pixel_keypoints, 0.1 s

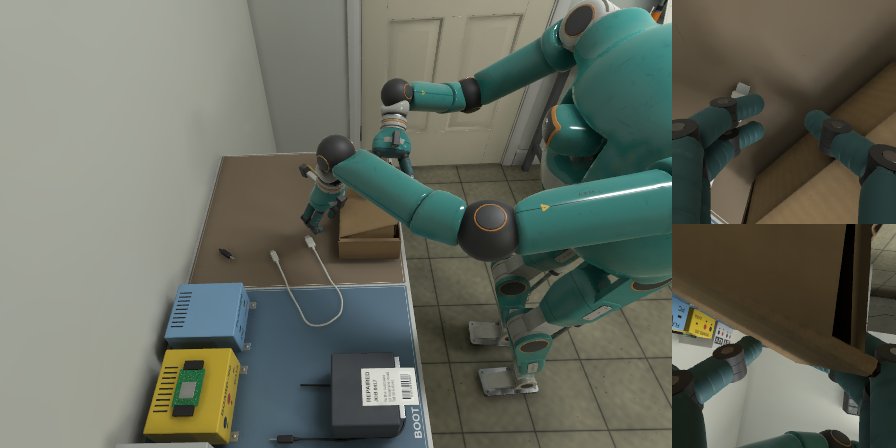R 115 -69 925, -11 99 -10, 99 12 11, 32, tips 0 -25 144, 12 25 146, -12 23 145. L -28 -11 948, -12 49 86, 72 -55 42, 30, tips 0 25 146, 12 -23 147, -12 -23 147. Base. Camera 763, -5 -65 -76

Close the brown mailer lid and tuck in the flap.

R551379504542456508561455500t500504500i500496500m500497500 L492448501496482502478501499t500501500i500500500m500500500 B500500500
